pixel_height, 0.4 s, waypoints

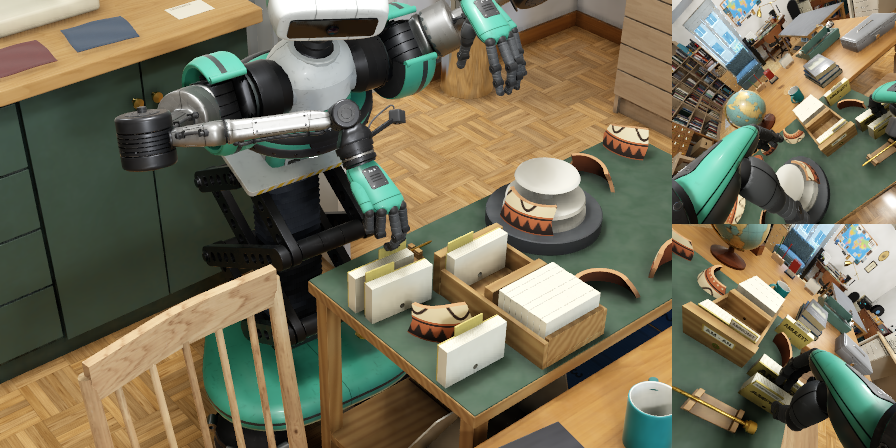R 64 1121 1566, -1 100 0, 56 0 -83, 22, tips 15 28 124, 24 66 125, 6 65 125, -10 40 66, -21 39 60. L 238 911 1755, 0 100 0, -53 0 85, 96, tips 15 12 123, 21 -106 124, 4 -106 125, -13 -107 122, -28 -104 102. Base. Camera 1235, -1 57 82, 100 2 0

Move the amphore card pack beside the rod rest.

R385244097500500501488t500506500i500493500m500493500r500500500l500500500 L481074323 B500500500
